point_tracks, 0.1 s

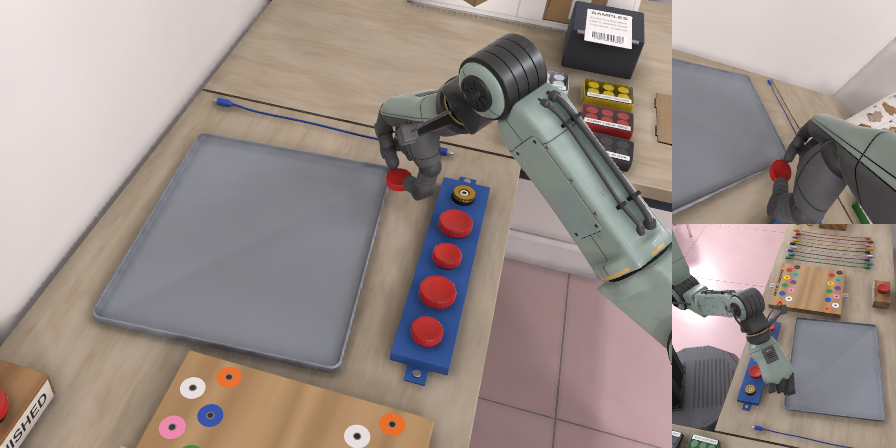R 88 -61 994, -6 72 69, -41 -65 64, 16, tips 23 31 129, 23 79 131, 8 53 80, -13 50 71. Camera 681, 5 -72 -69
0: (413.1, 102.5, 0.910)
1: (407.5, 185.3, 0.982)
2: (395.0, 169.0, 1.005)
3: (0.023, 0.031, 0.129)
4: (0.023, 0.079, 0.131)
5: (0.008, 0.053, 0.080)
6: (-0.013, 0.050, 0.071)

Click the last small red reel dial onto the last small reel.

0: (450.1, 104.6, 0.914)
1: (440.0, 183.6, 0.991)
2: (431.8, 174.2, 1.004)
3: (0.024, 0.044, 0.124)
4: (0.026, 0.065, 0.125)
5: (0.008, 0.053, 0.079)
6: (-0.013, 0.051, 0.071)
